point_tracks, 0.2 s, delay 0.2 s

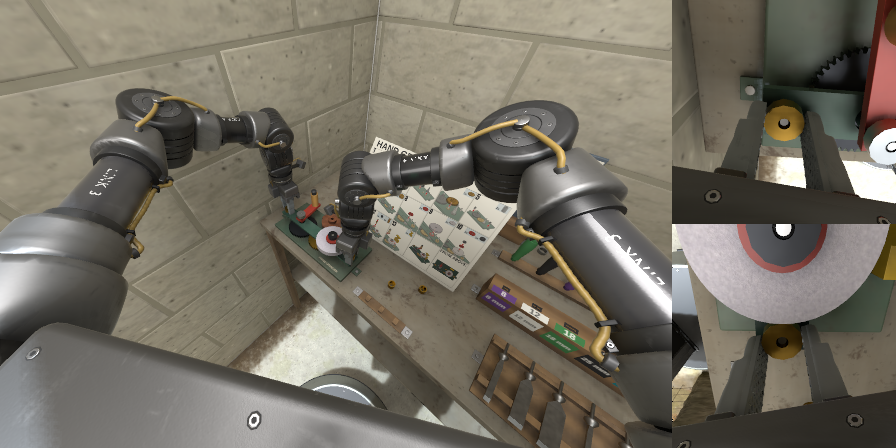R 46 91 649, 0 66 75, 49 -66 57, 28. L -164 -57 776, 0 65 76, 62 59 -52, 28. Base. Camera 618, 0 -65 -76
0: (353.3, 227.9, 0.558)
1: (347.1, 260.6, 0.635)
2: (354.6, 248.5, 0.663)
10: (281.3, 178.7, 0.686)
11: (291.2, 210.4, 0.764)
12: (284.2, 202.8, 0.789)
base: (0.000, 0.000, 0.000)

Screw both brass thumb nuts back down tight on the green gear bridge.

0: (352.1, 228.3, 0.558)
1: (346.4, 255.4, 0.647)
2: (353.2, 254.3, 0.649)
10: (281.4, 178.7, 0.686)
11: (286.6, 208.5, 0.770)
12: (288.6, 204.6, 0.783)
